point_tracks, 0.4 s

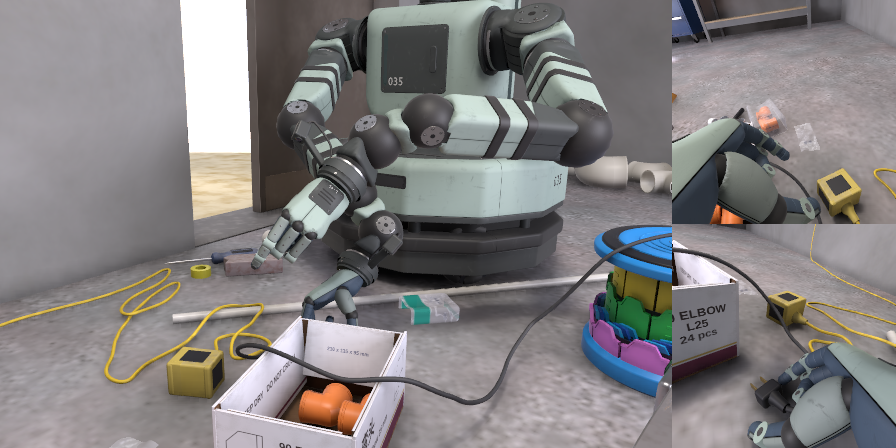R -9 173 785, 9 91 -39, -99 4 -12, 29, tips 13 11 104, 13 68 105, 5 37 63, -8 34 56. L -86 36 683, -63 71 31, 17 -26 95, 29, tips 13 -11 104, 13 -68 105, 5 -37 62, -8 -33 56. Camera 382, 1 -97 -25
0: (321.8, 265.2, 0.832)
1: (345.3, 344.4, 0.788)
2: (311.2, 346.8, 0.782)
3: (0.013, 0.011, 0.104)
4: (0.013, 0.068, 0.105)
5: (0.005, 0.037, 0.063)
6: (-0.008, 0.034, 0.056)
10: (326.2, 180.3, 0.646)
11: (270.7, 246.2, 0.707)
12: (259.1, 258.7, 0.660)
13: (0.013, -0.011, 0.104)
14: (0.013, -0.068, 0.105)
15: (0.005, -0.037, 0.062)
16: (-0.008, -0.033, 0.056)

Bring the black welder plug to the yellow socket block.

0: (323.4, 267.5, 0.832)
1: (341.5, 347.7, 0.782)
2: (307.2, 348.5, 0.782)
4: (0.013, 0.067, 0.105)
6: (-0.008, 0.034, 0.055)
13: (0.013, -0.010, 0.104)
14: (0.013, -0.069, 0.105)
